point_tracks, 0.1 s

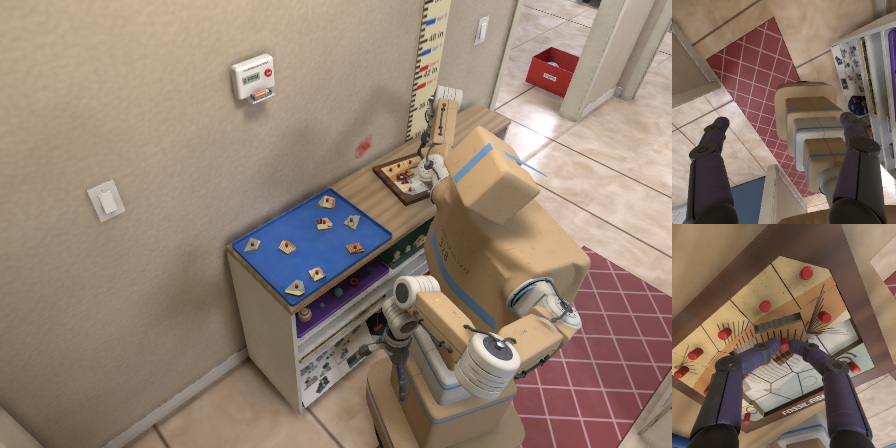R 386 -262 2034, -1 71 70, 99 12 -11, 6, tips 0 -11 145, 0 12 146. L 136 361 1209, -2 71 70, -31 -67 67, 126, tips 0 75 146, 0 -74 147. Base. Camera 1286, 1 -71 -70
0: (432.0, 136.1, 1.949)
1: (424.4, 159.8, 2.035)
2: (430.8, 160.5, 2.032)
3: (0.000, -0.011, 0.145)
4: (0.000, 0.012, 0.146)
10: (394.9, 342.6, 1.124)
11: (378.8, 343.9, 1.258)
12: (401.7, 395.4, 1.160)
13: (0.000, 0.075, 0.146)
14: (0.000, -0.074, 0.147)
base: (0.000, 0.000, 0.000)

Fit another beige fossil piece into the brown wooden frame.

0: (431.7, 137.0, 1.955)
1: (424.9, 160.7, 2.040)
2: (429.7, 161.2, 2.038)
3: (0.000, -0.001, 0.141)
4: (0.000, -0.003, 0.139)
10: (394.9, 342.6, 1.124)
11: (378.8, 344.0, 1.258)
12: (401.7, 395.5, 1.160)
